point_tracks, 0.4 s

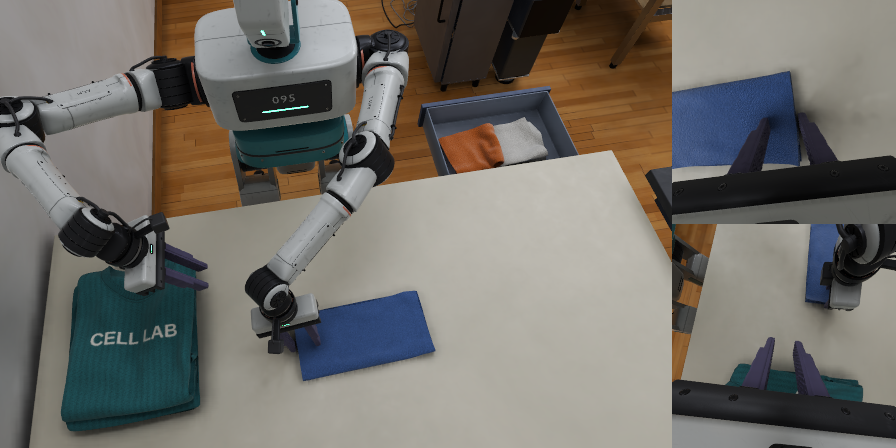R -272 104 943, 43 35 83, 16 88 -45, 30. L -71 262 1046, 20 57 80, -96 26 6, 46. Base. Camera 1871, -2 -46 -89
0: (153.5, 257.6, 0.843)
1: (198.2, 263.5, 0.954)
2: (199.0, 286.7, 0.931)
10: (287.9, 319.1, 0.951)
11: (288.9, 344.7, 1.048)
12: (317.5, 337.5, 1.044)
base: (0.000, 0.000, 0.000)

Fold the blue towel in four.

0: (153.6, 257.7, 0.843)
1: (198.3, 263.6, 0.954)
2: (199.2, 286.8, 0.931)
10: (288.4, 320.3, 0.956)
11: (290.0, 345.6, 1.053)
12: (317.2, 338.7, 1.049)
base: (0.000, 0.000, -0.001)
